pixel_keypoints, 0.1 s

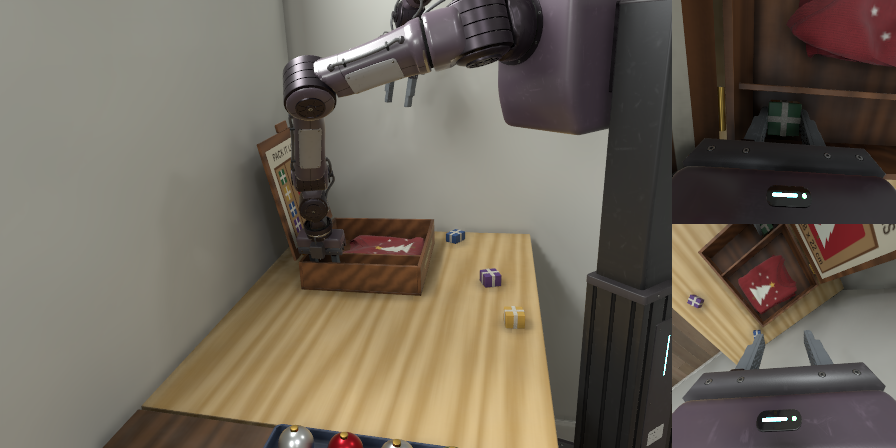R 165 -327 1434, -10 92 37, -70 -33 64, 56. L -22 121 1387, 15 81 56, 96 2 -28, 42. Base. Camera 604, -8 -94 -33

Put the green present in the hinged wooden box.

R567244500 L483516500501572501480571499 B500500500
